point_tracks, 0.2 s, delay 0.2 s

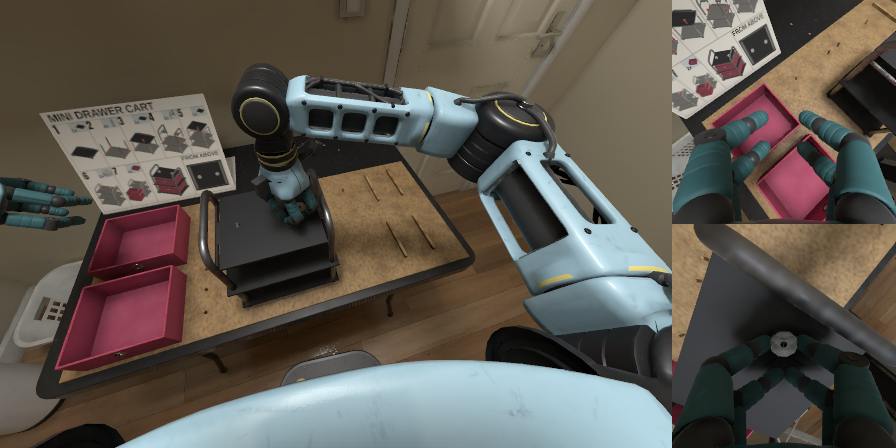R -89 -23 458, 0 58 82, 76 53 -37, 21, tips 18 -19 130, 19 19 131, -19 8 126, -19 -8 126. L -480 -32 402, 23 4 97, 91 33 -23, 30, tips 19 22 131, 19 -24 131, -19 -23 131, -19 22 131. Base. Camera 589, 0 -58 -82
0: (279.6, 165.6, 0.360)
1: (284.6, 206.7, 0.466)
2: (298.4, 217.0, 0.450)
3: (0.018, -0.019, 0.130)
4: (0.019, 0.019, 0.131)
5: (-0.019, 0.008, 0.126)
6: (-0.019, -0.008, 0.126)
10: (-63.1, 194.1, 0.286)
11: (76.7, 209.8, 0.397)
12: (59.1, 201.0, 0.408)
13: (0.019, 0.022, 0.131)
14: (0.019, -0.024, 0.131)
15: (-0.019, -0.023, 0.131)
16: (-0.019, 0.022, 0.131)
base: (0.000, 0.000, 0.000)

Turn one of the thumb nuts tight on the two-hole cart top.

0: (277.2, 158.2, 0.370)
1: (290.8, 200.4, 0.475)
2: (287.5, 209.8, 0.460)
3: (0.018, -0.011, 0.128)
4: (0.019, 0.007, 0.127)
5: (-0.019, 0.008, 0.127)
6: (-0.019, -0.008, 0.127)
10: (-63.0, 194.2, 0.286)
11: (76.7, 209.9, 0.397)
12: (59.1, 201.1, 0.408)
13: (0.019, 0.023, 0.131)
14: (0.019, -0.023, 0.132)
15: (-0.019, -0.024, 0.131)
16: (-0.019, 0.023, 0.131)
